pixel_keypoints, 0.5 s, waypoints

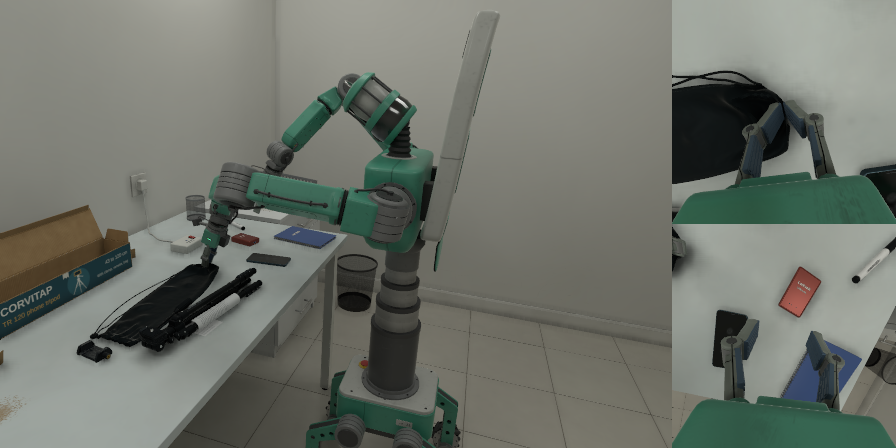R -277 -61 1646, -38 85 36, 19 -31 93, 60. L -433 131 1499, -35 86 37, 24 -30 92, 3. Base. Camera 638, 5 -95 -32

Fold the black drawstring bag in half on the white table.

R435431500 L378494481369541478367543485 B500500500
